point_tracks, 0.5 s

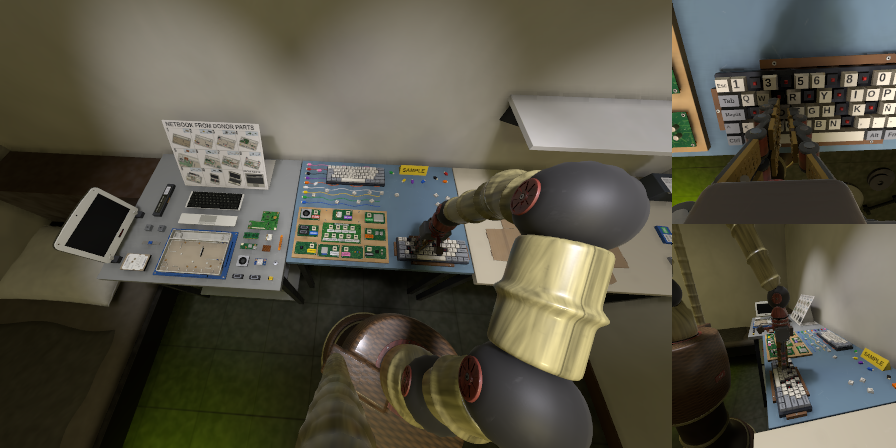R 347 91 923, 0 45 89, 100 6 -3, 9. Base. Camera 919, 0 -45 -89
0: (430.5, 233.2, 0.815)
1: (415.8, 244.8, 0.923)
2: (422.8, 245.3, 0.922)
base: (0.000, 0.000, 0.000)

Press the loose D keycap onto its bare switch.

0: (430.1, 233.5, 0.817)
1: (416.6, 245.1, 0.925)
2: (421.5, 245.4, 0.925)
